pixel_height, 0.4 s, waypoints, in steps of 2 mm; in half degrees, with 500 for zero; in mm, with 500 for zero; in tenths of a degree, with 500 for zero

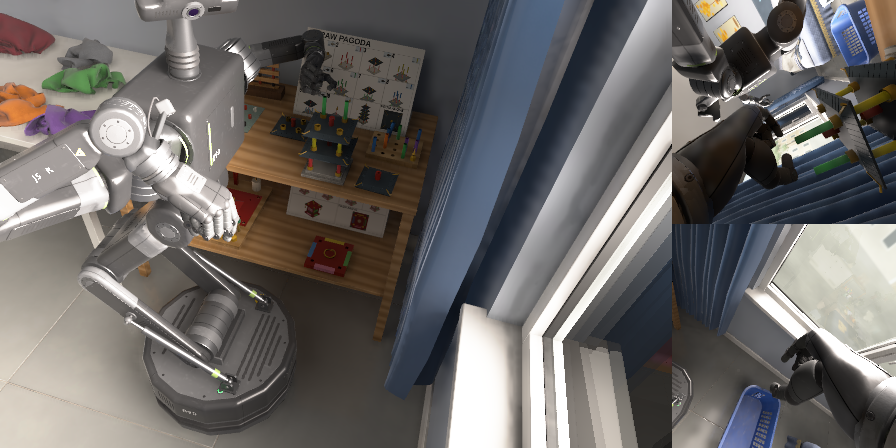R -159 597 572, 0 100 -1, 99 -1 -16, 23, tips 15 20 125, 15 73 125, 7 44 74, -10 40 66, -22 39 59. L 32 740 1303, 65 16 -74, 75 3 66, 17, tips 17 -24 106, 17 -69 108, 7 -44 73, -10 -41 63, -21 -39 58. Base. Camera 1757, 6 70 71, 100 -8 0

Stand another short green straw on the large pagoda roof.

R210231580500500500500t500500500i500500500m500500500r500500500l500500500 L326081524503492513499t500500500i500500500m500500501r500500503l500500501 B500500500
